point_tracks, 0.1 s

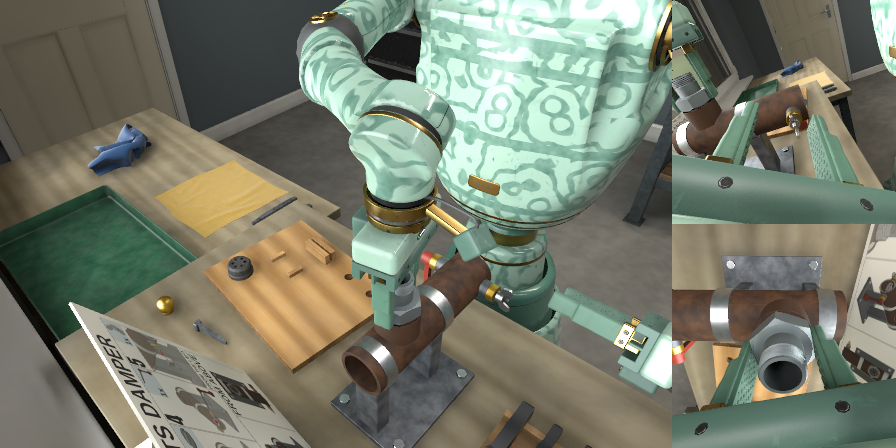R 67 85 551, 5 78 62, -52 55 -65, 48. L 269 90 566, -71 -41 58, 61 5 79, 47. Base. Camera 609, -5 -79 -62
0: (397.9, 214.1, 0.476)
1: (407.3, 279.8, 0.573)
2: (381.1, 319.0, 0.529)
10: (683.1, 359.0, 0.497)
11: (573.7, 298.1, 0.592)
12: (559.8, 302.7, 0.540)
base: (0.000, 0.000, 0.000)

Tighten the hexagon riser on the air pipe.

0: (401.7, 216.3, 0.476)
1: (419.5, 291.8, 0.559)
2: (377.1, 311.7, 0.539)
10: (684.1, 360.7, 0.496)
11: (574.5, 299.3, 0.591)
12: (560.6, 304.1, 0.538)
